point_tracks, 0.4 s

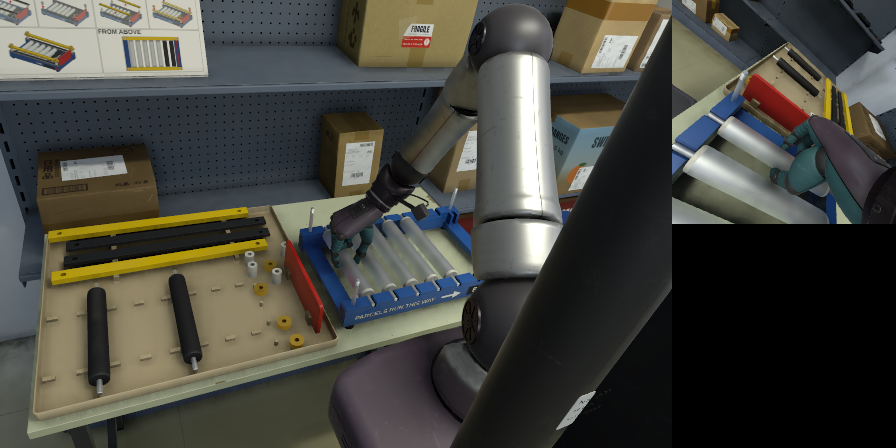R 22 76 998, -12 80 59, -91 14 -39, 16, tips 16 25 124, 16 67 126, 7 45 63, -10 43 56, -22 42 51. Base. Camera 710, 13 -80 -59
0: (354.1, 212.7, 0.927)
1: (353.4, 257.9, 1.005)
2: (337.7, 260.9, 0.991)
3: (0.016, 0.025, 0.124)
4: (0.016, 0.067, 0.126)
5: (0.007, 0.045, 0.063)
6: (-0.010, 0.043, 0.056)
7: (-0.022, 0.042, 0.051)
base: (0.000, 0.000, 0.000)

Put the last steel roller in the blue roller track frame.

0: (354.0, 212.2, 0.928)
1: (354.2, 257.3, 1.006)
2: (336.7, 260.6, 0.990)
3: (0.016, 0.022, 0.124)
4: (0.016, 0.070, 0.126)
6: (-0.011, 0.042, 0.056)
